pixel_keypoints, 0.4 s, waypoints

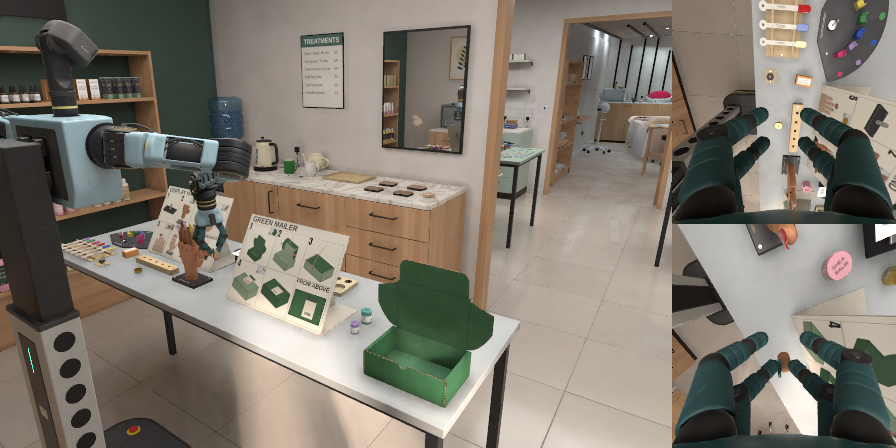R -402 74 1510, 4 94 34, 84 -21 49, 32, tips 19 -24 131, 19 24 131, -19 12 133, -19 -13 133. L -913 -159 1818, 1 95 30, 55 -26 79, 32, tips 19 24 131, 19 -24 131, -19 -24 131, -19 24 131. Base. Camera 1515, -1 -95 -30

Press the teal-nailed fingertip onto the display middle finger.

R349432551350485552360480553i500500500m500489496r500511497 L263393500276436503260440498i500499500m500500500r500500501 B500500500
